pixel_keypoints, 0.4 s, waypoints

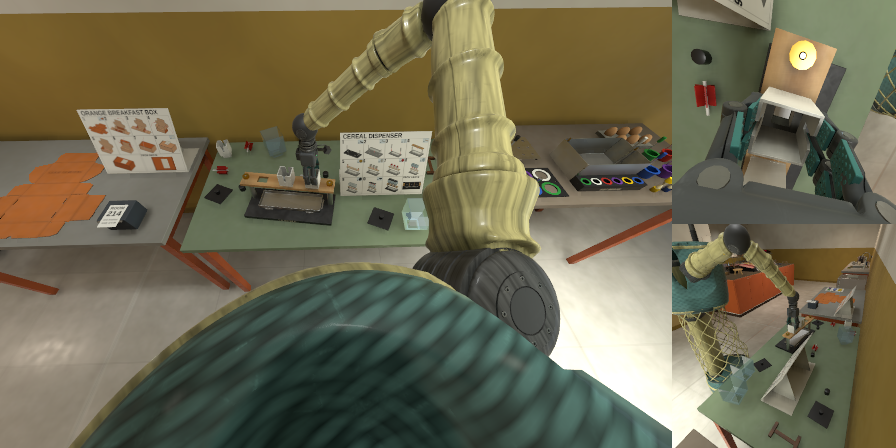R -102 -206 957, 1 53 84, -11 84 -53, 57. Base. Head -34 57. Camera 1635, 0 -54 -84

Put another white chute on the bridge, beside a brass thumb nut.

R472393501477415506473440495 B500500500 E501500
